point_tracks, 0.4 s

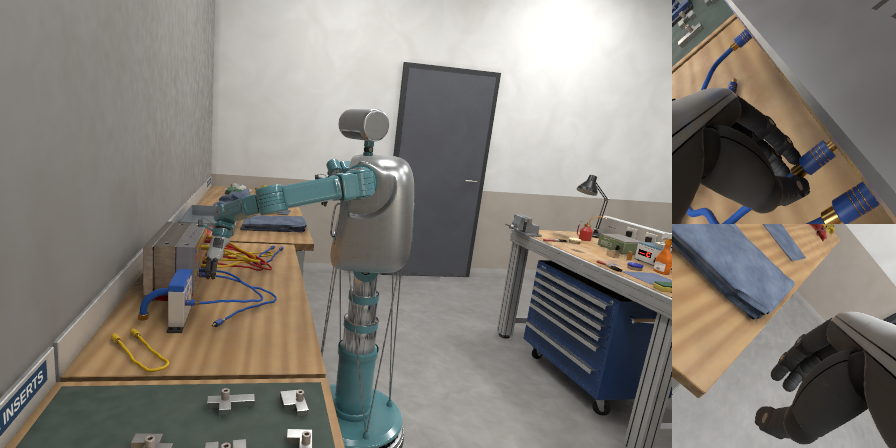R -60 -108 2294, -8 97 21, -21 -23 95, 28, tips 15 25 124, 21 69 125, 4 68 125. L -451 180 1583, -24 91 34, -13 -37 92, 10, tips 15 -31 124, 21 -59 126, 4 -54 126. Base. Camera 633, 8 -97 -22
0: (325.2, 179.3, 2.269)
1: (324.3, 203.1, 2.271)
2: (322.6, 201.4, 2.317)
3: (0.015, 0.025, 0.124)
4: (0.021, 0.069, 0.125)
5: (0.004, 0.068, 0.125)
10: (214.3, 243.3, 1.542)
11: (210.0, 271.2, 1.597)
12: (208.9, 275.3, 1.569)
13: (0.015, -0.031, 0.124)
14: (0.021, -0.059, 0.126)
15: (0.004, -0.054, 0.126)
base: (0.000, 0.000, 0.000)

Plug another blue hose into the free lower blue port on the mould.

0: (325.1, 179.3, 2.269)
1: (324.3, 203.1, 2.271)
2: (322.6, 201.4, 2.317)
10: (214.3, 243.2, 1.543)
11: (209.7, 271.8, 1.593)
12: (209.0, 274.5, 1.574)
13: (0.018, -0.057, 0.114)
14: (0.020, -0.042, 0.119)
15: (0.004, -0.043, 0.121)
